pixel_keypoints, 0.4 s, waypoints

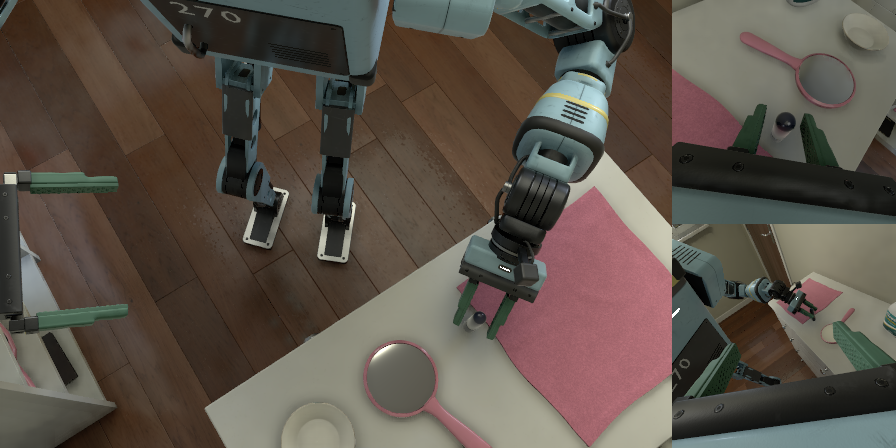R -211 21 574, 89 -4 45, 15 97 -20, 110. L 209 147 920, -30 87 39, -92 -38 14, 42. Camera 976, 1 -33 -94

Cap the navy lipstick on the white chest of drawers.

R133544501268434500278636500 L672543499615630500662661498
